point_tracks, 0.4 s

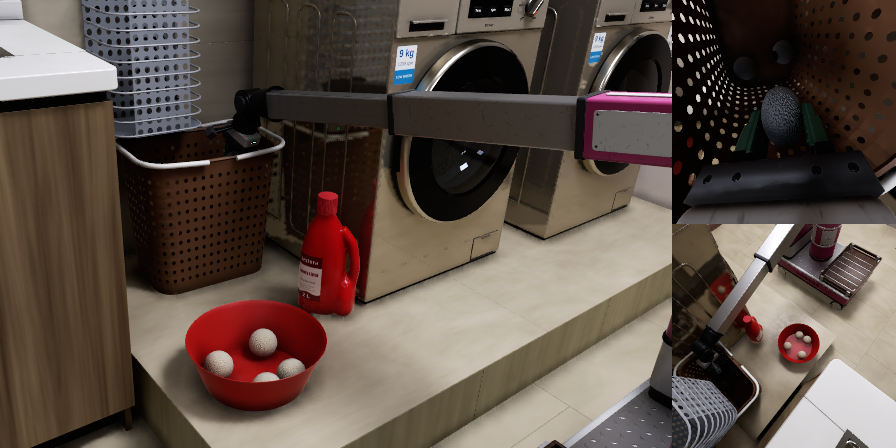R -282 -184 1843, -30 76 58, -67 -60 44, 42. Camera 965, 7 -90 -42
0: (244.5, 121.7, 1.774)
1: (241.6, 163.9, 1.830)
2: (228.4, 151.6, 1.857)

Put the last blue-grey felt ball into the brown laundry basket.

0: (241.7, 138.6, 1.801)
1: (242.5, 183.2, 1.849)
2: (222.4, 164.0, 1.892)
